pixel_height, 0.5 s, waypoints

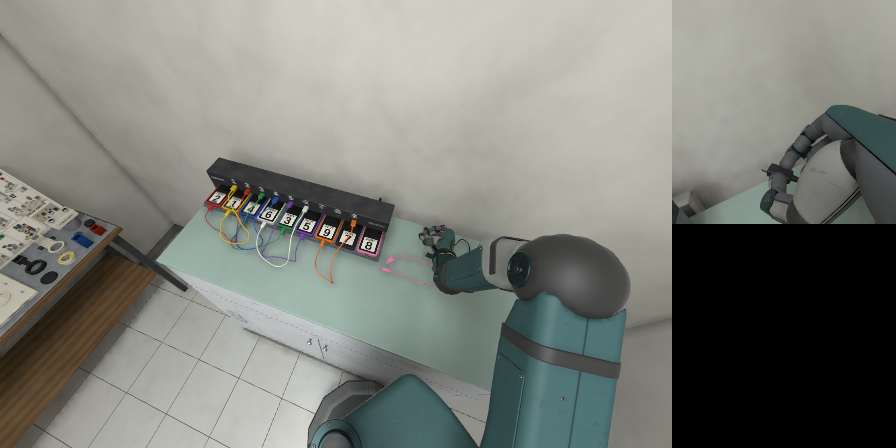R 298 696 460, -40 56 72, 87 -2 49, 2, tips 20 35 107, 18 57 107, 6 45 63. Base. Head 60 55. Camera 784, 0 82 57, 100 0 0

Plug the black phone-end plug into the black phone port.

R464210243559521528498t500519487i504483488m500500500 B500500500
